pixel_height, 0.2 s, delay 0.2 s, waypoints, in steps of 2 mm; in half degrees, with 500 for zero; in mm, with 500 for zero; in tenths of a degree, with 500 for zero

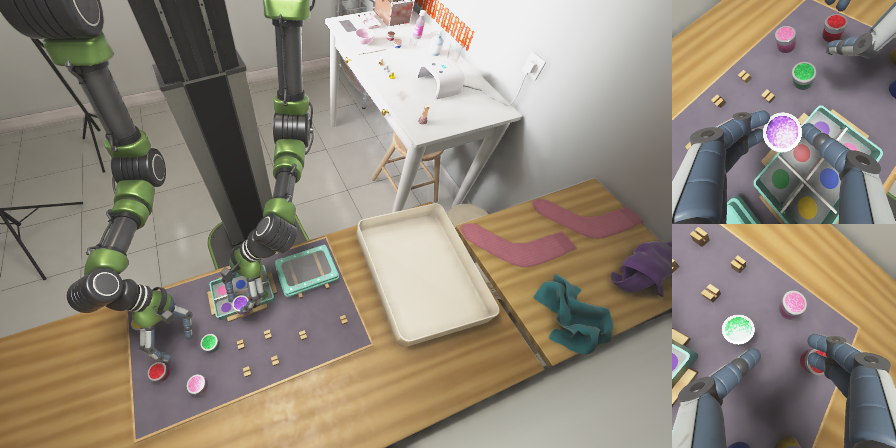R -367 861 206, 28 82 -50, -52 -31 -80, 51, tips 0 -35 145, 12 34 146, -12 34 146. L -227 854 313, -21 78 -59, -85 15 50, 36, tips 0 27 146, 12 -24 146, -12 -28 147. Base. Camera 1751, 2 84 55, 100 -3 0

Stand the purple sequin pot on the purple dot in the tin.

R149367439506524477501t500500500i500500500m500500500 L218298437499505501497t500498500i500499500m500503499 B500500500
